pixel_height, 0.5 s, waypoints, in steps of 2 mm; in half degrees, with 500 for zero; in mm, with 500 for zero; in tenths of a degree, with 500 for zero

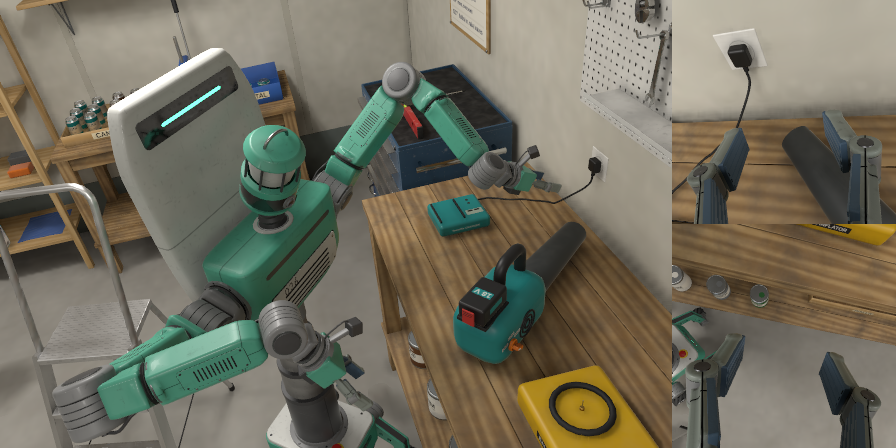R -89 869 692, 49 87 7, 17 -1 -99, 63. L 441 910 1348, 82 48 32, 36 1 -93, 62. Base. Camera 2057, -9 58 81, 99 15 0

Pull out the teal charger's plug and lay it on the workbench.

R360386595500500500500 L567159558499522503500 B500500500
